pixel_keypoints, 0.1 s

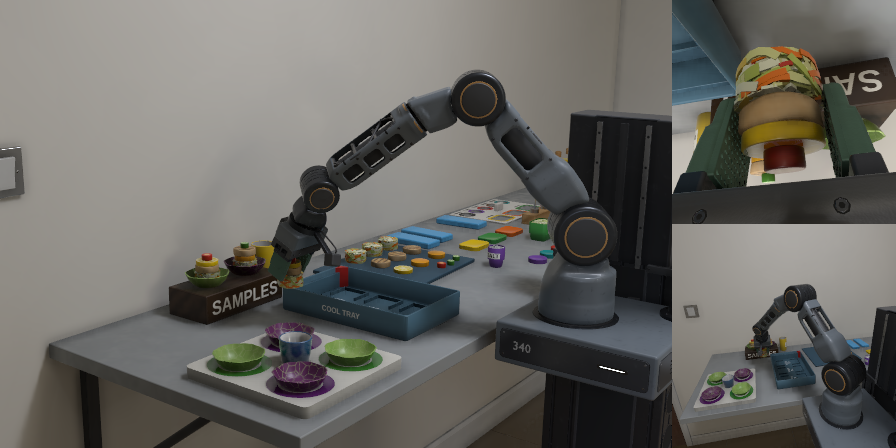R -97 88 1791, -35 82 46, -61 17 -77, 50. Base. Camera 609, 1 -97 -23

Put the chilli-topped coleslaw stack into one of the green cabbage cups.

R462500468452570468430582470 B500500500
